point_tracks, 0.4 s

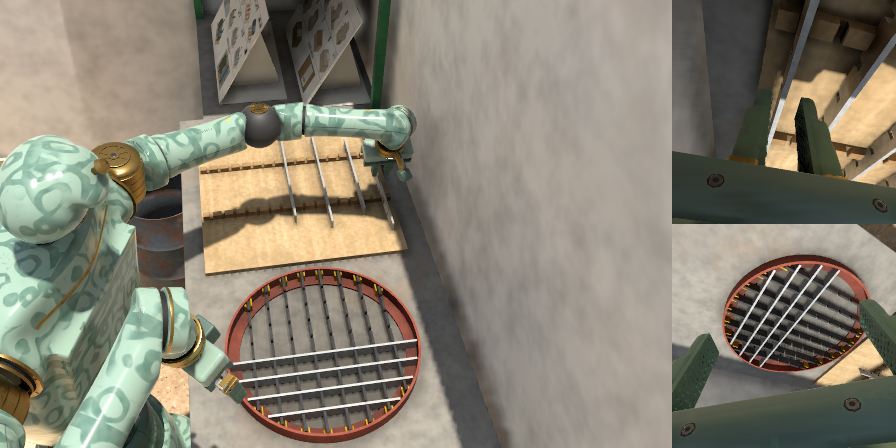R -186 213 971, 11 48 87, -80 -48 36, 110. L 108 -130 1627, -9 38 92, -98 11 -14, 20. Base. Camera 1176, 3 -68 -74
0: (181.0, 343.5, 0.867)
1: (240.2, 395.9, 0.948)
2: (174.6, 345.7, 0.995)
10: (387.6, 145.0, 1.517)
11: (371.5, 170.1, 1.624)
12: (387.5, 168.5, 1.630)
base: (0.000, 0.000, 0.000)

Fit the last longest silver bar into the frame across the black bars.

0: (181.0, 343.7, 0.867)
1: (240.2, 396.0, 0.948)
2: (174.5, 345.7, 0.995)
10: (387.1, 148.1, 1.522)
11: (371.3, 173.1, 1.629)
12: (387.3, 171.5, 1.635)
